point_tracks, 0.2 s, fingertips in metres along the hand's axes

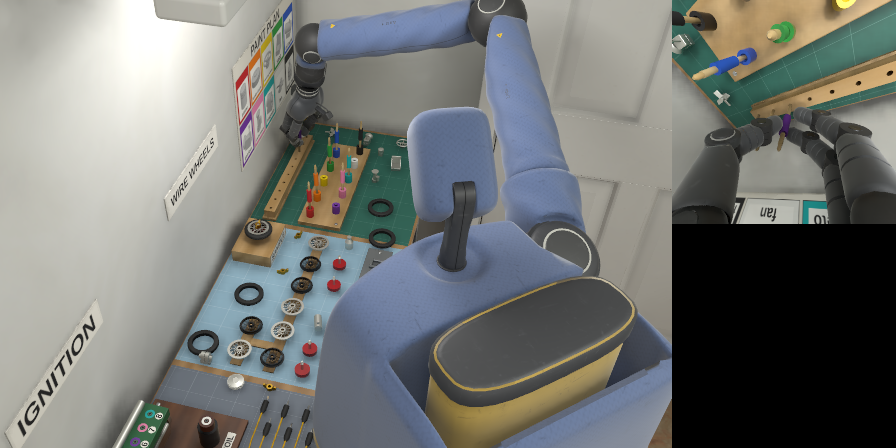R -93 -249 2043, -12 49 86, -70 58 -43, 8, tips 0 -13 177, 15 22 178, -15 13 177. Base. Camera 1249, 1 -75 -66
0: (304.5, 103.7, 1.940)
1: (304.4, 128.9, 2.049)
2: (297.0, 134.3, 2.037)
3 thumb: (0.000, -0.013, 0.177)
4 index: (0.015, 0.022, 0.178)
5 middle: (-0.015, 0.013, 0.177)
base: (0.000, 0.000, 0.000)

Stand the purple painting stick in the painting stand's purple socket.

0: (304.7, 95.8, 1.918)
1: (303.5, 122.4, 2.025)
2: (298.2, 126.3, 2.017)
3 thumb: (0.000, -0.011, 0.176)
5 middle: (-0.015, 0.008, 0.175)
